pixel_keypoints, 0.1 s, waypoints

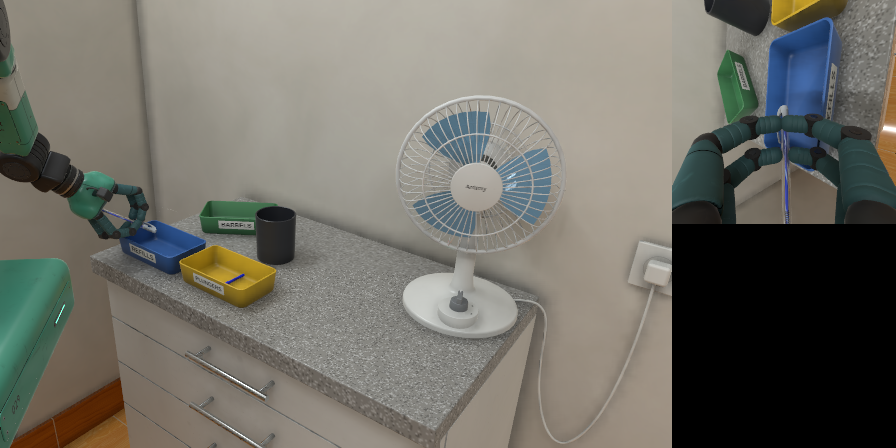R -404 -2 1182, 58 48 66, -36 88 -31, 0, tips 18 -8 130, 18 5 130, -18 11 130, -18 -10 131. Camera 573, 4 -91 -41

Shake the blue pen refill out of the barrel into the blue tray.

R260450495306494502300506502t500501500i500498499m500497499r500503499
